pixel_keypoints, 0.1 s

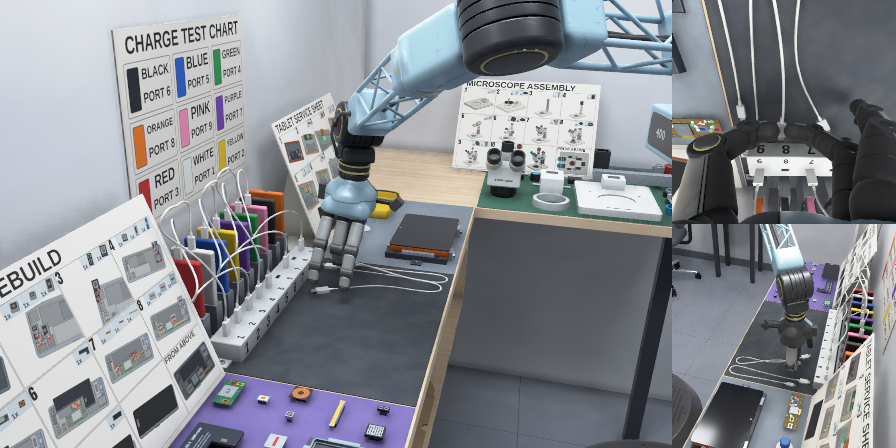R 15 72 1295, -10 93 36, -29 32 -90, 4, tips 0 -18 158, 30 94 176, 0 10 160, -30 94 176. Base. Camera 574, 1 -93 -36

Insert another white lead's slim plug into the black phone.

R508467482498549481496554485t500506497i500500500m500492496r500501500 B500500500
